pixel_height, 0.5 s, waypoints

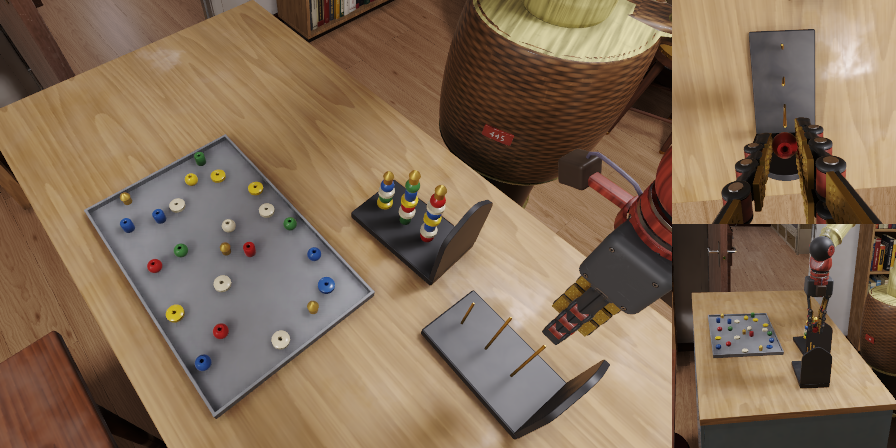R 240 451 180, -1 100 1, 80 0 60, 21. Base. Camera 668, 0 83 55, 100 0 0

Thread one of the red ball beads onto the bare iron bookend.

R568323210500500499497 B500500500
